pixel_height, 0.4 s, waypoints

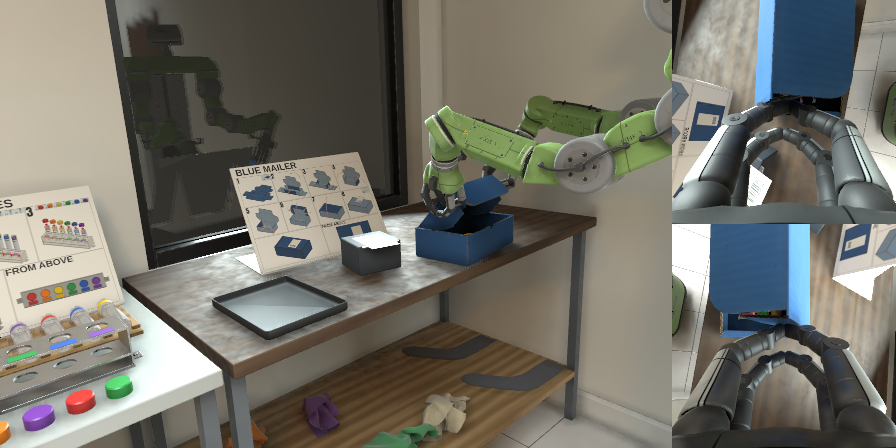R 434 278 1437, -56 82 -12, -68 -38 62, 0, tips 19 -4 144, 18 5 145, -18 5 145, -18 -4 145. L 249 280 1233, 7 82 57, 68 38 -63, 0, tips 18 9 144, 18 0 143, -18 -6 144, -18 4 143. Base. Camera 426, -2 24 97, 100 7 0

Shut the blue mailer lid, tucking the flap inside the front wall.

R490188147500500500500t500504497i500491496m500492496r500508496 L441207145500500500501t500503501i500496502m500498501r500502501 B500500500
